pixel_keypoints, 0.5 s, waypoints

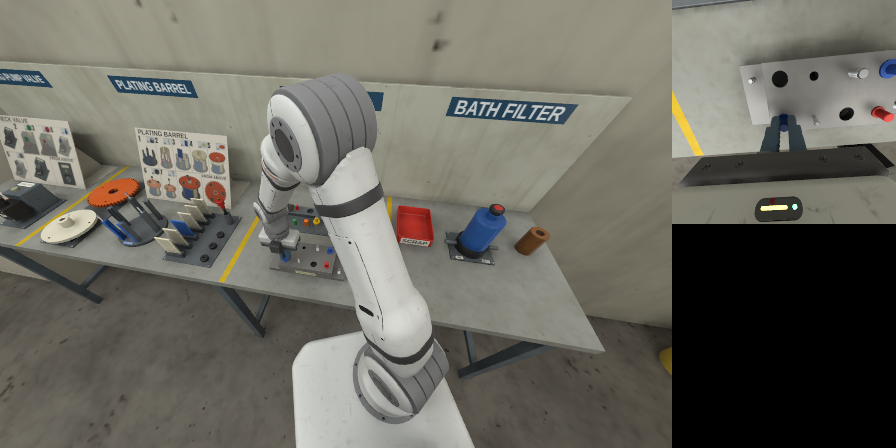R -168 107 748, 0 67 74, 98 13 -13, 11. Camera 694, 0 -67 -74

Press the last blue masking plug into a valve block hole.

R443516515447549512452550514
